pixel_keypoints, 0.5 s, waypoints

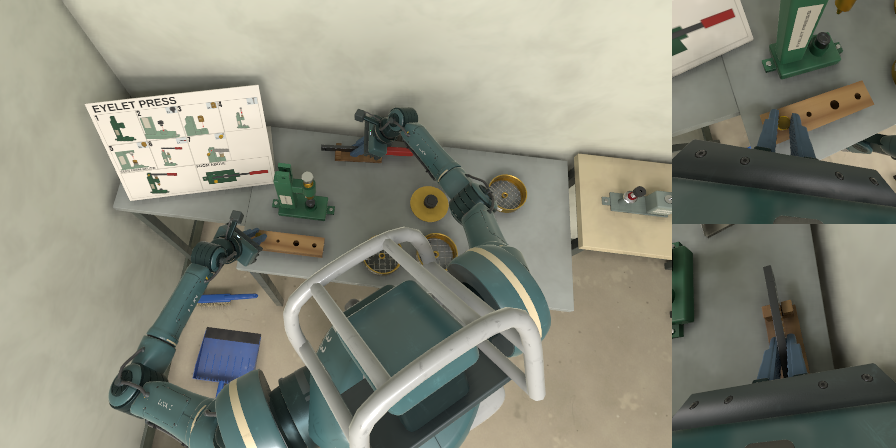R 56 -216 1310, -55 25 79, 5 -94 33, 10. L -206 30 1188, 38 -21 90, 78 59 -19, 17. Base. Camera 1999, 1 -32 -95

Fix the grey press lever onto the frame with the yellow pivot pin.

R546349375517386385516376383 L396527443426509448423498440 B500500500
